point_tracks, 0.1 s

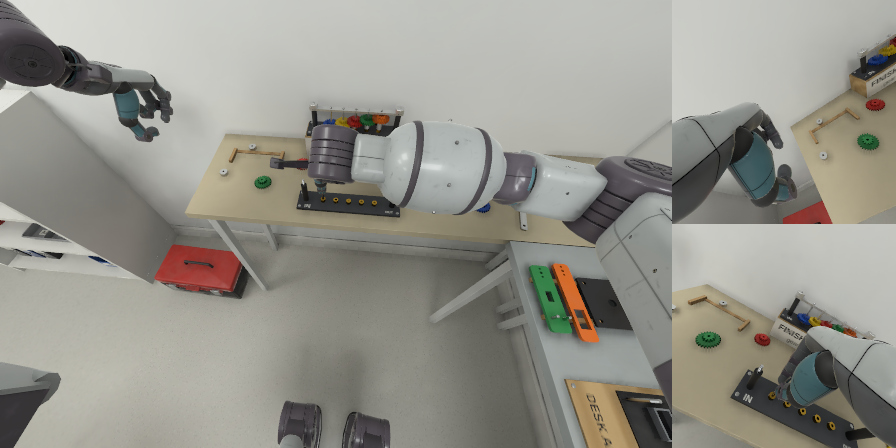R -35 -104 661, -10 50 86, 9 -86 50, 0, tips 21 46 153, 25 68 155, 9 55 84. L -408 -223 583, -1 53 85, -10 84 -53, 18, tips 24 -31 133, 26 -85 136, 9 -54 93. Base. Camera 577, 0 -54 -84
0: (324.5, 149.6, 0.557)
1: (321.3, 186.6, 0.656)
2: (322.3, 180.7, 0.666)
3: (0.021, 0.046, 0.153)
4: (0.025, 0.068, 0.155)
5: (0.009, 0.055, 0.084)
10: (123.2, 74.0, 0.481)
11: (155.9, 132.7, 0.573)
12: (163.5, 122.3, 0.593)
13: (0.024, -0.031, 0.133)
14: (0.026, -0.085, 0.136)
15: (0.009, -0.054, 0.093)
base: (0.000, 0.000, 0.000)

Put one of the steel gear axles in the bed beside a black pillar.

0: (324.0, 151.1, 0.561)
1: (321.0, 187.7, 0.659)
2: (321.9, 181.8, 0.669)
3: (0.022, 0.052, 0.151)
4: (0.026, 0.062, 0.153)
13: (0.024, -0.032, 0.132)
15: (0.008, -0.054, 0.093)
